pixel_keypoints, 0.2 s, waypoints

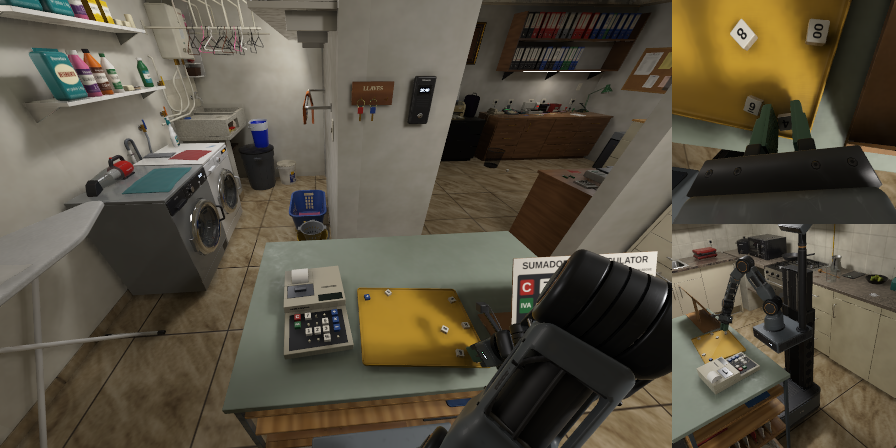R 398 360 659, -13 55 82, 94 -19 28, 18. Base. Camera 702, 0 -82 -57

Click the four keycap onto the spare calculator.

R672677491636688496641685489 B500500500
